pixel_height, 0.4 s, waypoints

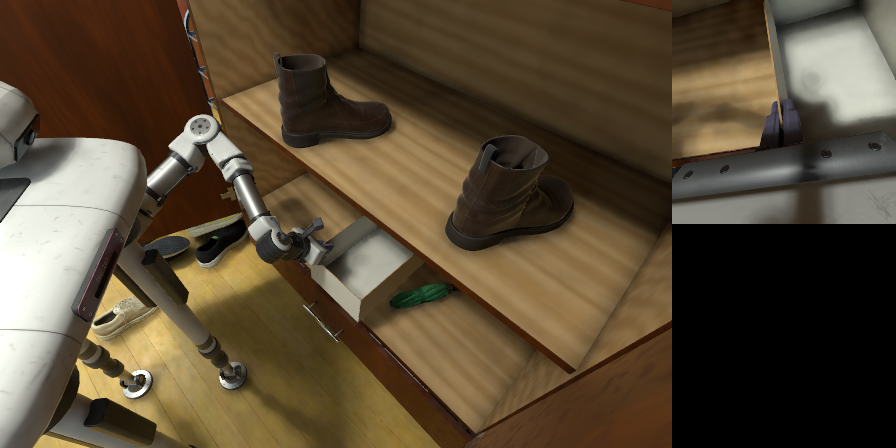R -22 777 591, 56 66 51, 68 -1 -73, 2. Camera 965, 0 75 66, 100 0 0

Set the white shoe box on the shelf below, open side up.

R332231146500495500498
